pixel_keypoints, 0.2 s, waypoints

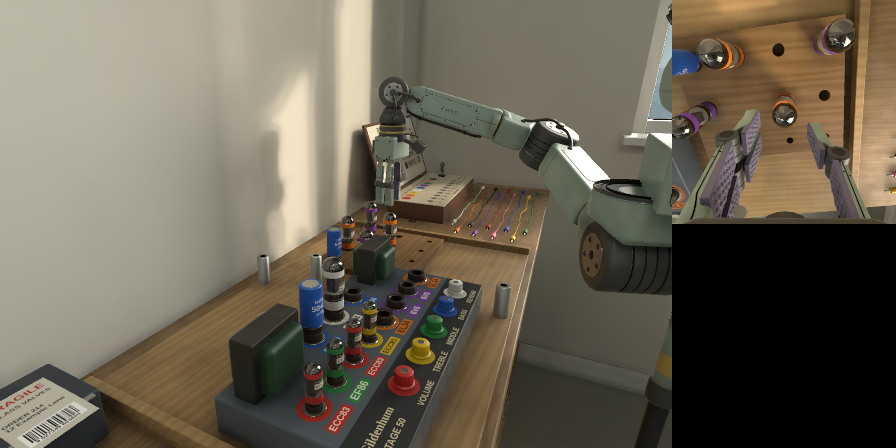R 136 -72 1050, 1 95 31, 58 -26 77, 48. Base. Camera 432, -1 -95 -32

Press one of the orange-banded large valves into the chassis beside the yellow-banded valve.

R555390503546466503559457503 B500500500
